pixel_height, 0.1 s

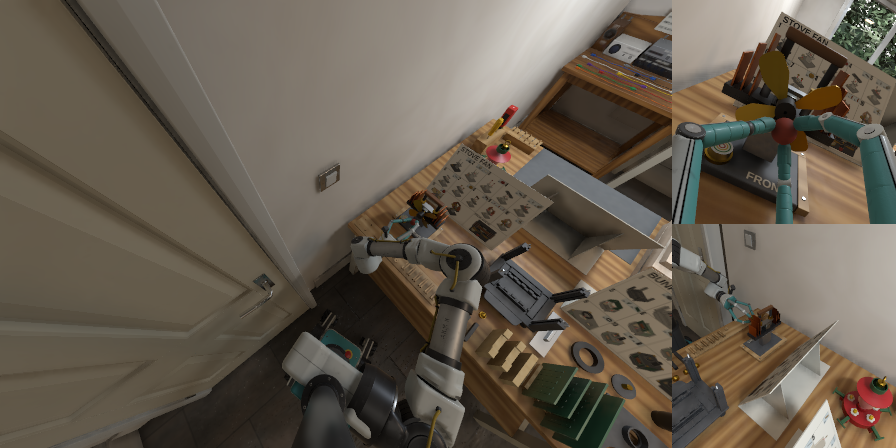R 334 866 462, 76 12 64, 64 4 -77, 22, tips 0 -17 199, 15 9 199, -15 9 199. Base. Camera 995, 0 88 47, 100 0 0

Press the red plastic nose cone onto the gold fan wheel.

R413219133505504494485t500508498i486493495m513492495 B500500500
